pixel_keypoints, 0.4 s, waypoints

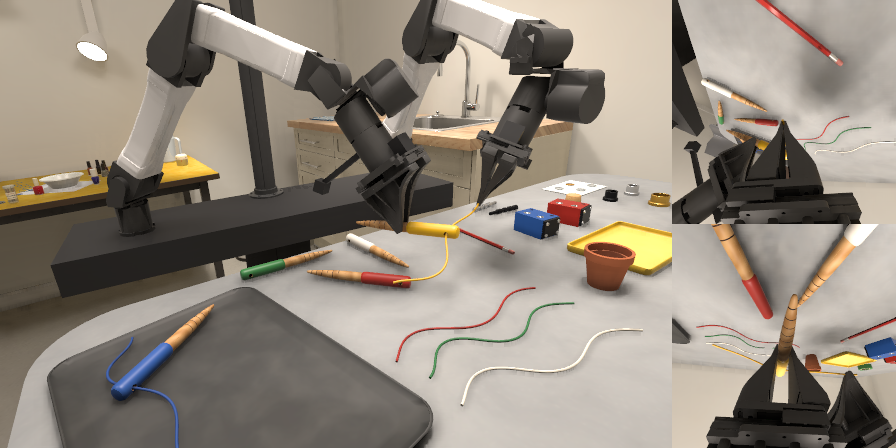R 101 1 612, 55 83 -1, 58 -37 72, 15. L 251 -42 659, -43 89 12, 82 45 -36, 0. Camera 312, -6 -94 -34

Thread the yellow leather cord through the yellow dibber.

R520407500557504503565494497 L677367501654469495632454507
